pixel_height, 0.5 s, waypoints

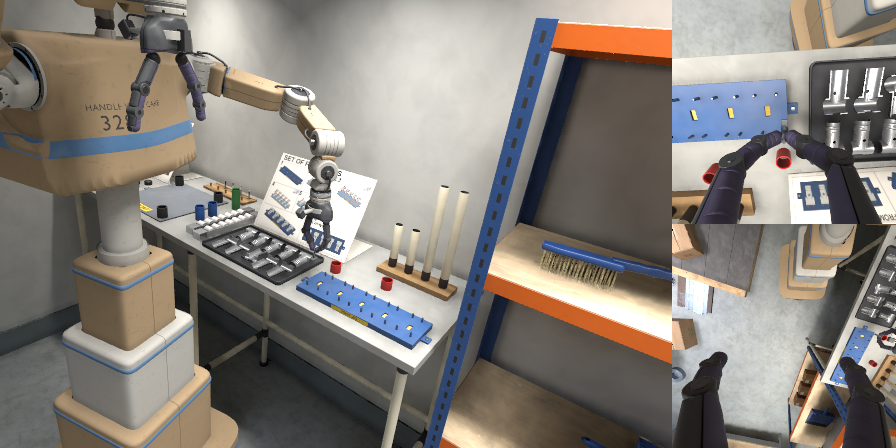R -256 137 703, 0 100 0, 39 0 92, 126, tips 0 -74 146, 0 74 147. L -3 549 1111, 0 100 1, -79 0 61, 1, tips 0 9 145, 0 -9 146. Base. Camera 670, 4 39 92, 99 -10 0

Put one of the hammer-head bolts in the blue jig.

R169116533 L314246122500500500499t500494498i500509496 B533493500
